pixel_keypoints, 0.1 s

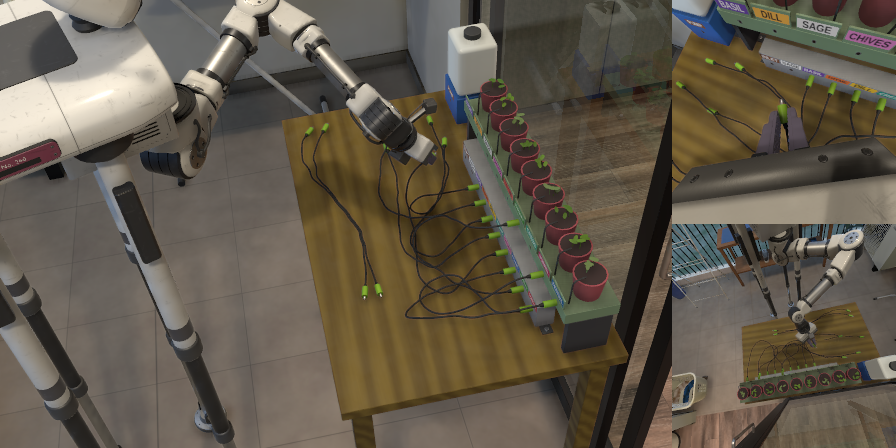R 199 -147 1772, 50 26 83, 68 48 -56, 12. Base. Camera 1335, -10 -69 -72

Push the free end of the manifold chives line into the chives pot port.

R574375499598404494604411497 B500500500
